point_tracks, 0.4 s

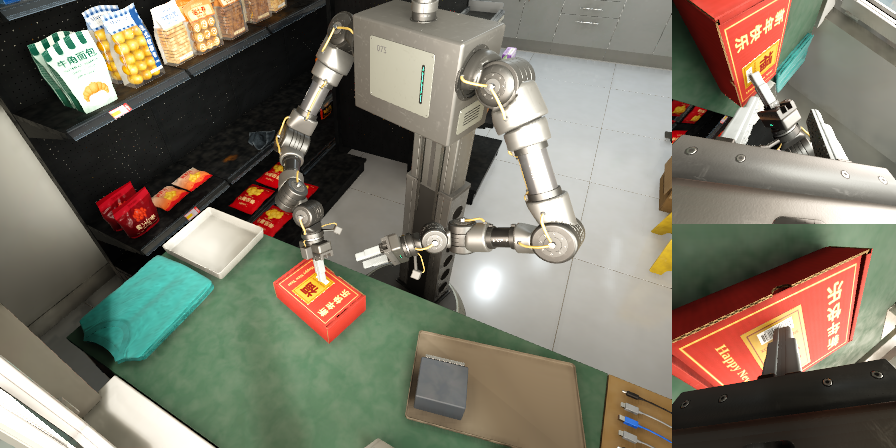R -45 167 1259, 18 95 25, 61 9 -79, 0. L 80 105 1162, -91 33 25, -37 -39 -84, 60. Base. Camera 1073, -6 -72 -69
0: (313.1, 240.1, 1.229)
1: (318.8, 275.4, 1.267)
2: (322.5, 276.7, 1.251)
10: (402.2, 246.4, 1.133)
11: (358.3, 254.8, 1.129)
12: (366.8, 263.6, 1.196)
base: (0.000, 0.000, 0.000)

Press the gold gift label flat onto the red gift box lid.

0: (306.6, 224.3, 1.207)
1: (308.9, 259.6, 1.261)
2: (320.0, 262.9, 1.214)
10: (402.2, 246.6, 1.133)
11: (358.3, 255.0, 1.129)
12: (366.8, 263.7, 1.196)
